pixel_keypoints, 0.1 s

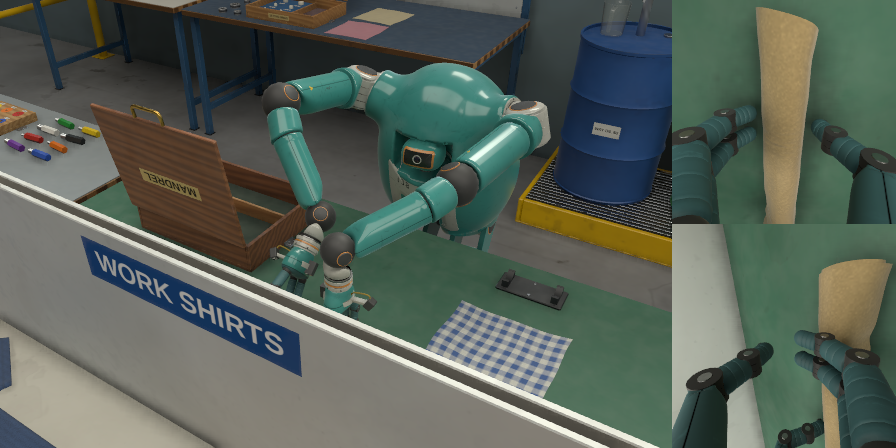R -134 192 1398, -42 89 -17, 36 34 87, 20, tips 0 -19 145, 12 18 147, -12 18 147. L 9 247 1391, 2 83 56, -45 51 -73, 53, tips 0 35 146, 12 -34 147, -12 -35 147. Base. Camera 983, -2 -83 -56

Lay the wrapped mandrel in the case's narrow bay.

R462558503434626501443633505t500500501i500507502m500507501 L502604499498676505508654494t500487500i500512500m500512500 B500500500
